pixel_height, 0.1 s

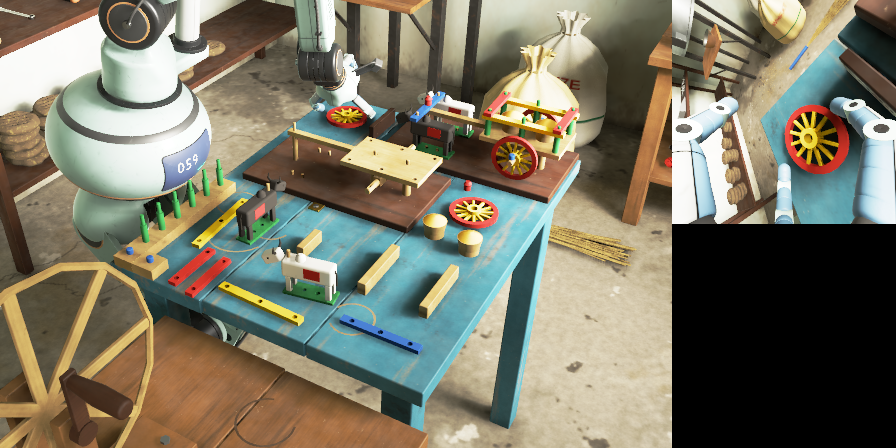R 20 795 1595, 21 65 73, -18 76 -62, 114, tips 0 -65 147, 56 32 146, -56 33 147. Base. Camera 849, 0 58 81, 100 1 0

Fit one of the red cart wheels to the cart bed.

R347100042500500500501t500499500i500500500m500500499
